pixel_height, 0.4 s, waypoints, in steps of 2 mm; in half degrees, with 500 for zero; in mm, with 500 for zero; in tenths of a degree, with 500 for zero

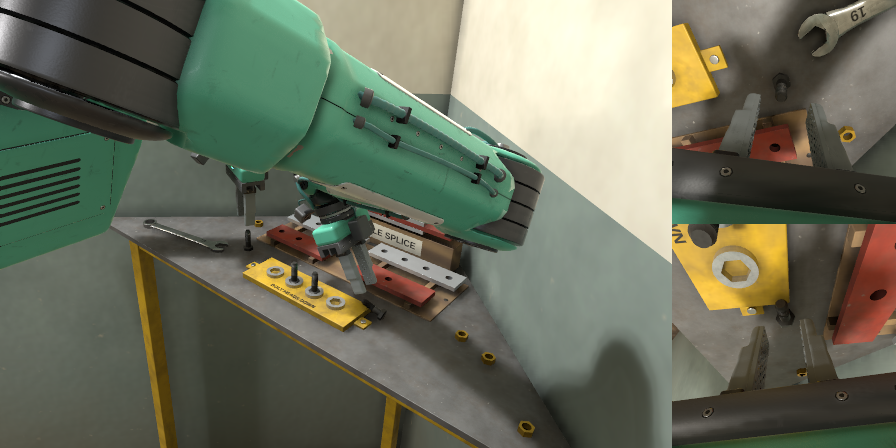R 71 492 761, 40 88 -27, 54 1 84, 28. L -165 471 967, -1 100 0, -44 0 90, 40. Base. Camera 1403, 2 45 89, 100 -4 0

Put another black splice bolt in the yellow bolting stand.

R369299440500501500500 L245214466500501500500 B500500500
